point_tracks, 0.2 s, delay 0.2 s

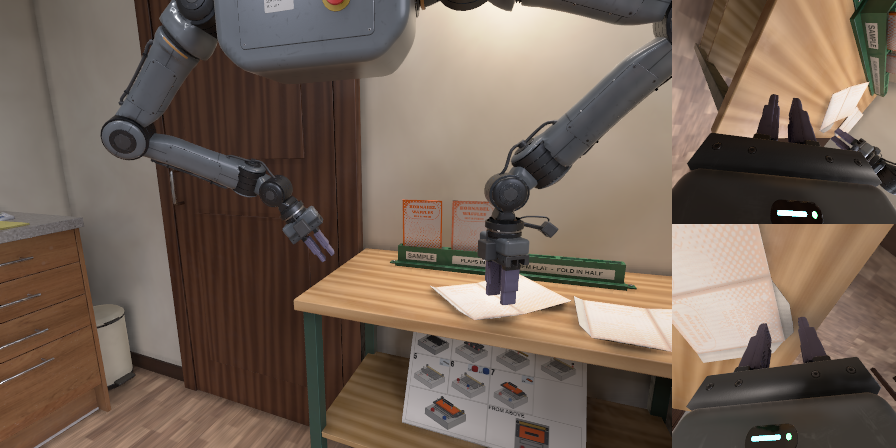R 334 142 767, 4 98 21, 18 20 -96, 40. L -27 77 995, 61 78 16, 80 -59 -13, 18. Base. Camera 1164, -3 -98 -21
0: (502.5, 235.3, 0.742)
1: (490.9, 287.3, 0.796)
2: (508.5, 298.3, 0.738)
10: (296.6, 216.8, 0.975)
11: (330.6, 248.2, 0.992)
12: (319.2, 256.5, 0.997)
base: (0.000, 0.000, 0.000)

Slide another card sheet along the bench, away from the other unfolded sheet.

0: (502.4, 242.4, 0.746)
1: (490.7, 293.6, 0.800)
2: (508.1, 305.1, 0.742)
10: (296.7, 216.8, 0.975)
11: (330.7, 248.2, 0.992)
12: (319.4, 256.5, 0.997)
